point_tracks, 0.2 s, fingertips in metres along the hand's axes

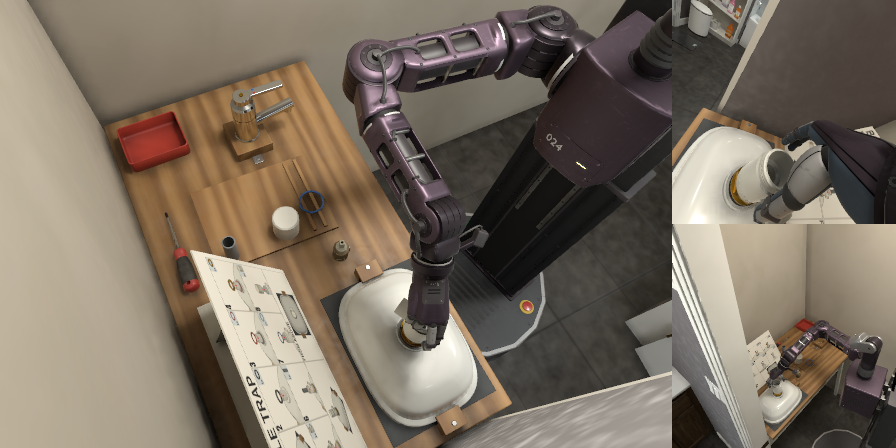R 154 159 847, -6 44 90, 3 90 -44, 76, tips 12 -5 104, 20 84 106, 6 83 105, -8 34 56, -18 33 50. Camera 1021, 6 -44 -90
0: (444.0, 294.7, 0.740)
1: (423.0, 289.8, 0.868)
2: (429.3, 345.4, 0.826)
3 thumb: (0.012, -0.005, 0.104)
4 index: (0.020, 0.084, 0.106)
5 middle: (0.006, 0.083, 0.105)
6 ring: (-0.008, 0.034, 0.056)
7 little: (-0.018, 0.033, 0.050)

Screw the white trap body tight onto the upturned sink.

0: (443.9, 295.0, 0.740)
1: (423.3, 292.6, 0.866)
2: (428.9, 342.6, 0.828)
3 thumb: (0.012, 0.001, 0.104)
4 index: (0.020, 0.080, 0.106)
5 middle: (0.006, 0.078, 0.105)
6 ring: (-0.008, 0.034, 0.055)
